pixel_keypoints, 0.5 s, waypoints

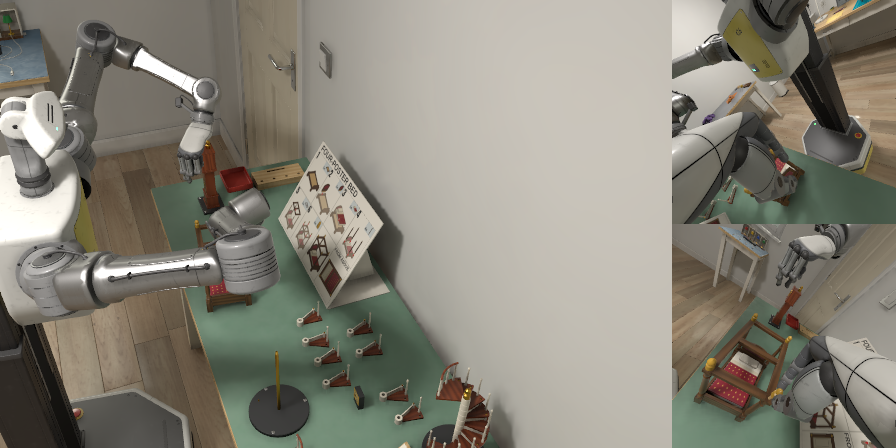R -233 57 1764, -2 78 63, -17 -62 76, 1, tips 16 37 134, 18 61 136, 7 47 74, -11 44 66. L -401 -138 1911, -3 78 63, 26 -60 76, 11, tips 15 -31 134, 17 -70 135, 7 -47 80, -11 -43 71. Base. Camera 1376, 3 -77 -63

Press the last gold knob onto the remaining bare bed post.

R405480502408536504408531500t500504499i500496499m500500501r500500500 L352370500359420500354429500t500500500i500500500m500500500r500500500 B500500500
